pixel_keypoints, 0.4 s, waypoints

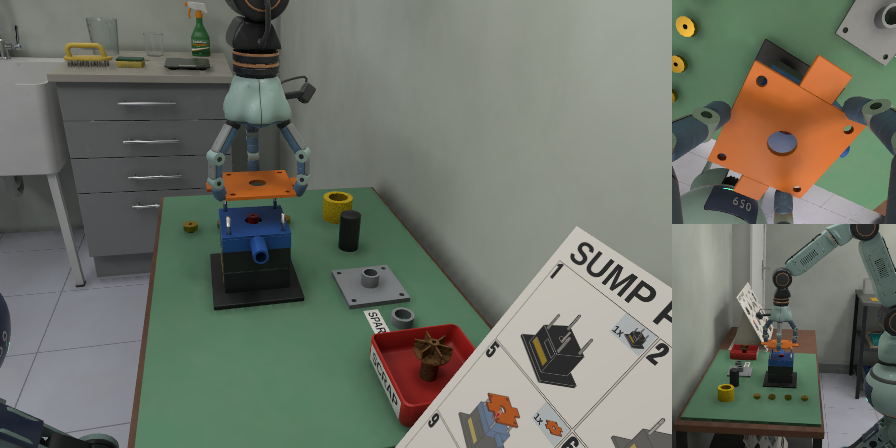R -113 -63 701, -6 89 46, 26 46 -85, 102, tips 0 -55 147, 53 30 147, -54 30 147. Base. Camera 435, 6 -89 -45

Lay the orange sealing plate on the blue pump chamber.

R415327495413430487421474503t500510500i481493500m519493500 B500500500
